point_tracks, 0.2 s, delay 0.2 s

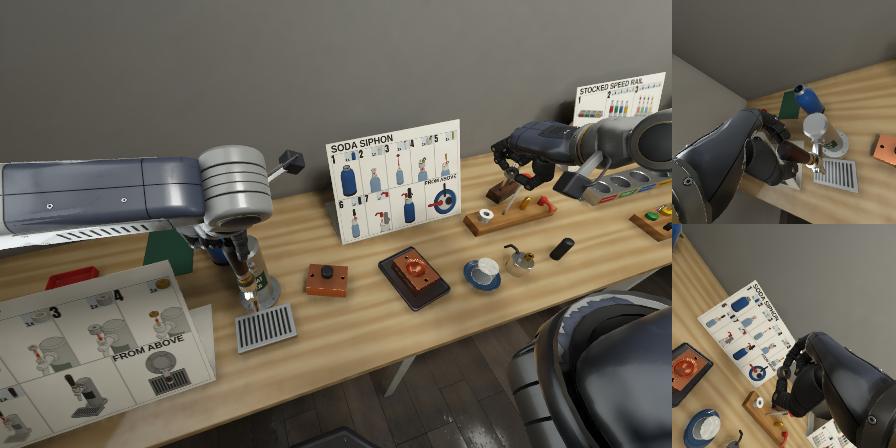R 320 -92 544, 11 38 92, -54 -75 38, 9, tips 17 30 106, 18 62 108, 6 45 64, -10 42 58, -22 41 52. L -178 38 504, 0 66 75, 77 48 -42, 38, tips 15 -20 125, 24 -73 125, 6 -73 125, -10 -40 62, -21 -40 55. Base. Head -17 49. Camera 726, 0 -66 -75
0: (543.7, 129.6, 0.434)
1: (514.9, 178.7, 0.539)
2: (503.1, 168.0, 0.550)
3: (0.017, 0.030, 0.106)
4: (0.018, 0.062, 0.108)
5: (0.006, 0.045, 0.064)
6: (-0.010, 0.042, 0.058)
7: (-0.022, 0.041, 0.052)
10: (208.4, 193.7, 0.414)
11: (241.4, 254.5, 0.492)
12: (220.5, 237.0, 0.516)
13: (0.015, -0.020, 0.125)
14: (0.024, -0.073, 0.125)
15: (0.006, -0.073, 0.125)
16: (-0.010, -0.040, 0.062)
17: (-0.021, -0.040, 0.055)
base: (0.000, 0.000, 0.000)
head: (-0.302, 0.849)

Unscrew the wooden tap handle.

0: (543.4, 129.5, 0.433)
1: (513.9, 177.9, 0.539)
2: (503.6, 168.7, 0.548)
3: (0.017, 0.032, 0.105)
4: (0.019, 0.057, 0.106)
7: (-0.021, 0.041, 0.052)
10: (206.9, 194.0, 0.414)
11: (226.2, 259.9, 0.485)
12: (233.4, 232.6, 0.523)
13: (0.014, -0.020, 0.125)
16: (-0.010, -0.040, 0.065)
17: (-0.020, -0.039, 0.058)
head: (-0.299, 0.848)
